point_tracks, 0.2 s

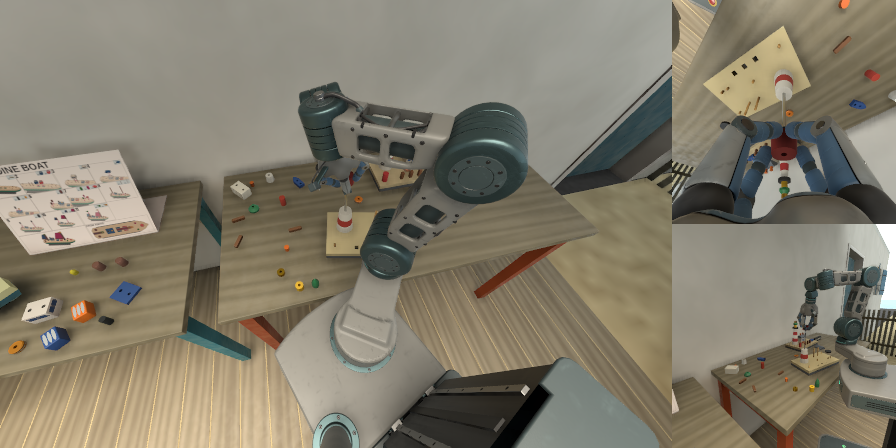R 20 -120 664, 16 32 93, -28 -89 35, 33, tips 0 -16 157, 16 0 157, 0 36 159, -35 0 159. Base. Head -35 54. Camera 754, 0 -58 -81
0: (335.3, 154.5, 0.552)
1: (344.9, 187.8, 0.655)
2: (339.5, 172.1, 0.673)
3: (0.000, -0.016, 0.157)
4: (0.016, 0.000, 0.157)
5: (0.000, 0.036, 0.159)
6: (-0.035, 0.000, 0.159)
base: (0.000, 0.000, 0.000)
head: (-0.616, 0.948)

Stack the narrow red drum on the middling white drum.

0: (335.6, 156.3, 0.556)
1: (344.3, 186.9, 0.661)
2: (340.4, 175.6, 0.674)
3: (0.000, -0.016, 0.158)
5: (0.000, 0.027, 0.157)
6: (-0.027, 0.000, 0.157)
